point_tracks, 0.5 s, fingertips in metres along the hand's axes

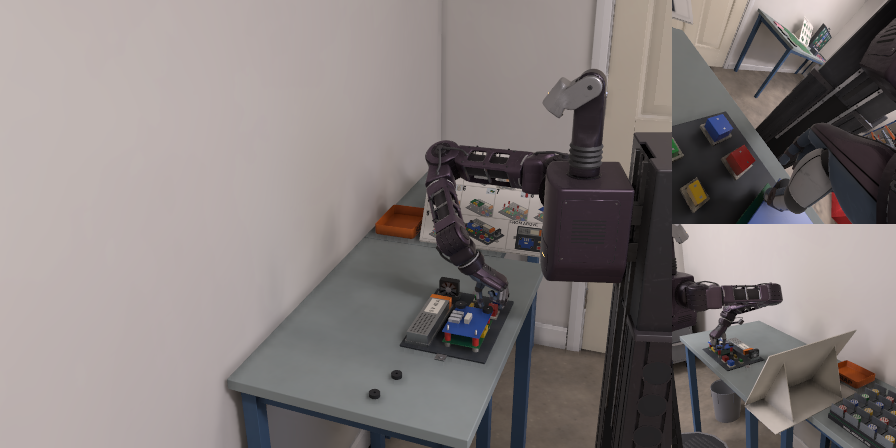R 378 195 1788, 5 91 41, 98 3 -18, 21, tips 12 15 104, 13 60 105, 6 37 62, -8 34 55, -18 33 49. Base. Camera 992, -5 -91 -41
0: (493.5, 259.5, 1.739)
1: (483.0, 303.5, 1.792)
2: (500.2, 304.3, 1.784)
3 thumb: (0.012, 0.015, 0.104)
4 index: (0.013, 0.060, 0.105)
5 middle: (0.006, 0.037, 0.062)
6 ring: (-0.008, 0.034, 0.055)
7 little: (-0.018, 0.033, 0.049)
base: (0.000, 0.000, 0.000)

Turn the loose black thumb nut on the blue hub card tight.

0: (481.9, 262.5, 1.728)
1: (472.2, 306.6, 1.780)
2: (488.3, 307.4, 1.773)
3 thumb: (0.013, 0.019, 0.104)
6 ring: (-0.008, 0.034, 0.056)
